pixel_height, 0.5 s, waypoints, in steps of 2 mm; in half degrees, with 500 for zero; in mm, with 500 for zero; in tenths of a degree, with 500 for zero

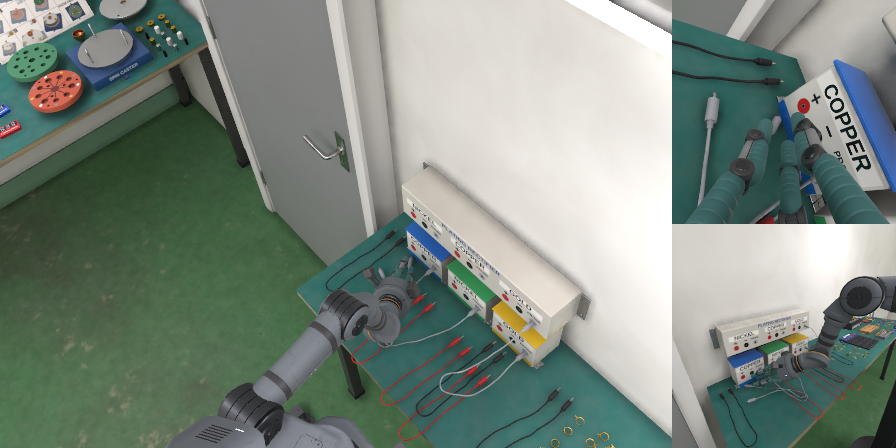R -40 1706 1081, 21 47 86, 11 -88 46, 25. Base. Camera 2564, -11 80 59, 99 14 0

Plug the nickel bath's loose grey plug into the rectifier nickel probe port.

R404266420500499500500 B500500500
